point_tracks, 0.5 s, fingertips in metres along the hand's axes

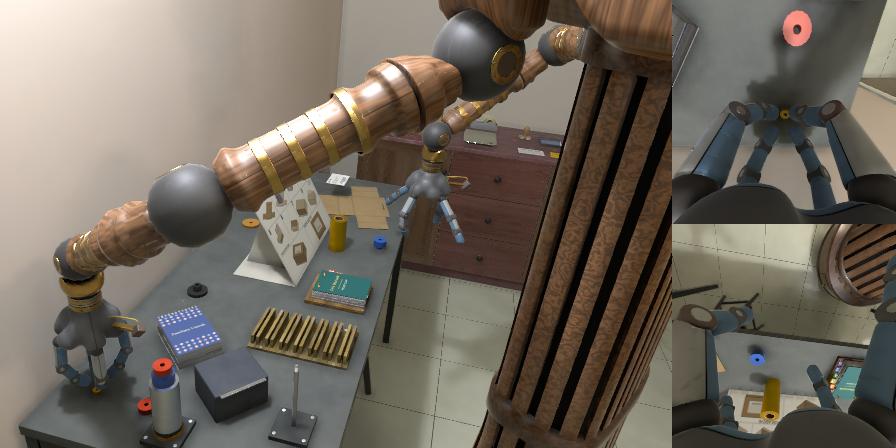R 261 2 1657, -8 88 46, -77 24 -59, 119, tips 0 -69 179, 146 0 158, 0 69 179, -146 0 157. L -494 313 1131, -7 88 46, 52 43 -74, 27, tips 0 23 179, 23 0 179, 0 -24 179, -23 0 179. Base. Camera 878, 7 -88 -46
0: (426.7, 187.6, 1.601)
1: (435.7, 218.2, 1.698)
2: (404.7, 229.3, 1.616)
3 thumb: (0.000, -0.069, 0.179)
4 index: (0.146, 0.000, 0.158)
5 middle: (0.000, 0.069, 0.179)
6 ring: (-0.146, 0.000, 0.157)
10: (89.3, 327.5, 1.076)
11: (99.3, 380.8, 1.113)
12: (94.8, 366.3, 1.148)
13 thumb: (0.000, 0.023, 0.179)
14 index: (0.023, 0.000, 0.179)
15 middle: (0.000, -0.024, 0.179)
16 ring: (-0.023, 0.000, 0.179)
base: (0.000, 0.000, 0.000)

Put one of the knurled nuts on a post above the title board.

0: (426.6, 187.6, 1.602)
1: (435.6, 218.3, 1.698)
2: (404.7, 229.3, 1.616)
10: (89.0, 328.8, 1.073)
11: (98.9, 382.3, 1.110)
12: (94.5, 367.7, 1.146)
16 ring: (-0.024, 0.000, 0.179)
